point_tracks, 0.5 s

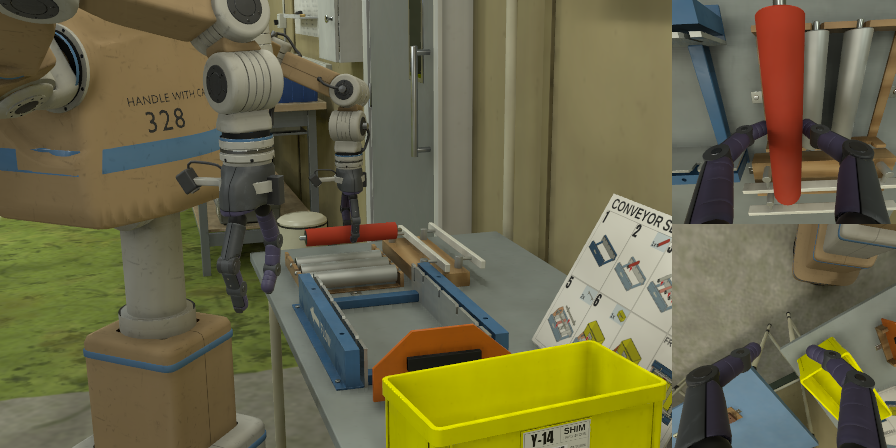R -93 75 1014, 3 97 24, 38 -24 90, 50, tips 0 -34 146, 0 33 146. L 33 21 1932, 3 97 26, -22 -24 95, 31, tips 0 25 145, 0 -22 146. Base. Camera 613, -3 -97 -24
0: (247.9, 185.4, 0.984)
1: (239.0, 298.1, 0.982)
2: (267.1, 279.5, 1.045)
3: (0.000, -0.034, 0.146)
4: (0.000, 0.033, 0.146)
10: (348.5, 178.5, 1.901)
11: (347.4, 229.6, 1.956)
12: (352.8, 235.6, 1.908)
13: (0.000, 0.025, 0.145)
14: (0.000, -0.022, 0.146)
base: (0.000, 0.000, 0.000)

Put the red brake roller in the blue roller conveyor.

0: (247.9, 185.7, 0.984)
1: (239.0, 298.6, 0.982)
2: (267.3, 279.7, 1.045)
10: (368.0, 192.8, 1.755)
11: (367.1, 249.0, 1.801)
12: (371.6, 253.6, 1.767)
13: (0.000, 0.004, 0.137)
14: (0.000, 0.008, 0.133)
